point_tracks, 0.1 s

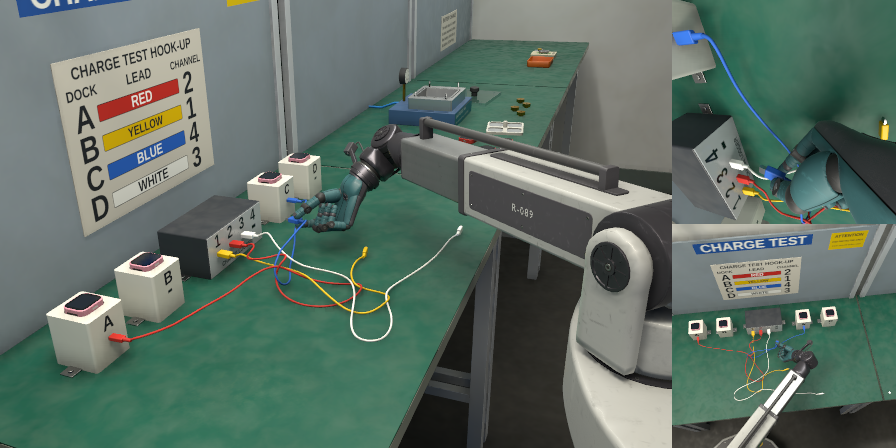R -69 -12 1325, -91 21 -36, 7 93 37, 0, tips 16 43 122, 16 62 122, 7 33 72, -8 29 64, -17 31 57. Base. Camera 590, -3 -92 -40
0: (355.2, 204.3, 1.368)
1: (299.3, 211.9, 1.321)
2: (300.2, 221.5, 1.329)
3: (0.016, 0.043, 0.122)
4: (0.016, 0.062, 0.122)
5: (0.007, 0.033, 0.072)
6: (-0.008, 0.029, 0.064)
7: (-0.017, 0.031, 0.057)
base: (0.000, 0.000, 0.000)

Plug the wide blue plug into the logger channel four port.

0: (352.0, 208.8, 1.381)
1: (296.8, 214.8, 1.332)
2: (297.4, 224.6, 1.340)
3: (0.017, 0.051, 0.119)
4: (0.017, 0.054, 0.121)
5: (0.007, 0.033, 0.070)
6: (-0.008, 0.029, 0.063)
7: (-0.016, 0.031, 0.058)
